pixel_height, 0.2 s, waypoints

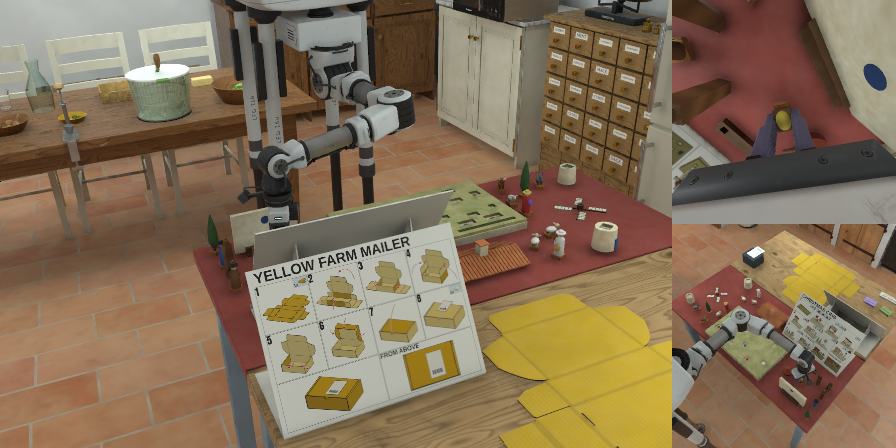R -174 799 1443, 0 100 0, -4 0 100, 21. Base. Camera 847, -2 46 89, 100 5 0

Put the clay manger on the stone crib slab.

R285235075500499500479 B500500500
